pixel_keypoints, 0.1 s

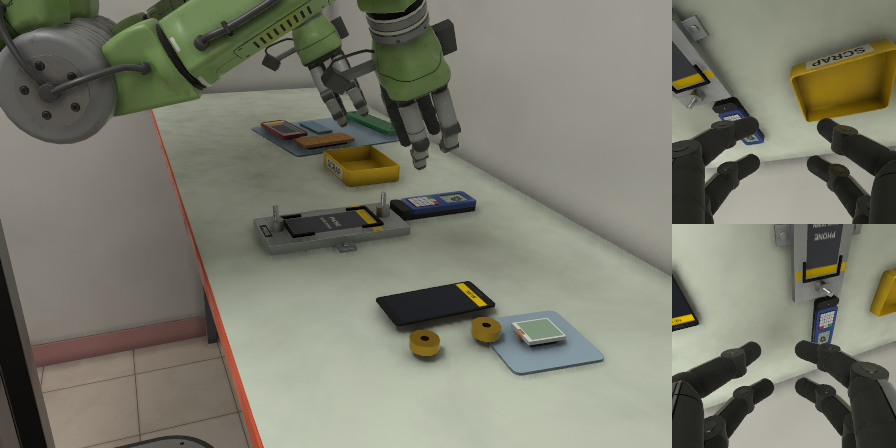R 105 -100 691, 27 63 73, -28 -67 69, 28, tips 18 -26 147, 18 17 147, -18 17 147, -18 -17 147. L 24 -184 939, 45 82 34, 1 -38 92, 48, tips 18 35 146, 18 -29 146, -18 -29 146, -18 29 146. Base. Camera 353, 1 -91 -41

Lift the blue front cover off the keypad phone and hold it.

R566243530599374532578356520t500507499i500498499m500498499r500502499 L492222489534315488518340489t500502501i500492501m500492501r500508501 B500500500
